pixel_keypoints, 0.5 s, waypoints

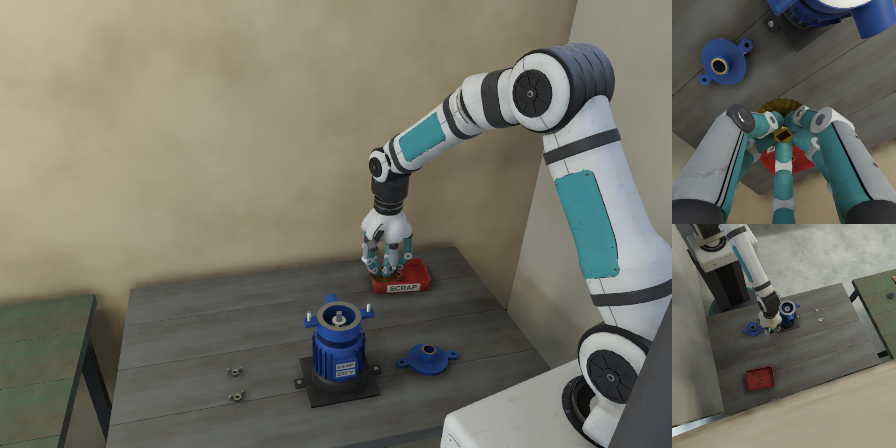R 105 96 1157, -1 85 52, -25 -51 82, 14, tips 0 -15 146, 14 -4 146, 9 11 146, -10 12 146, -16 -5 146. Base. Camera 890, 1 -86 -52

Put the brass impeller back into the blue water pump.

R513513406512593415510584407t500511493i482505488m489486490r511486490l517505489 B500500500
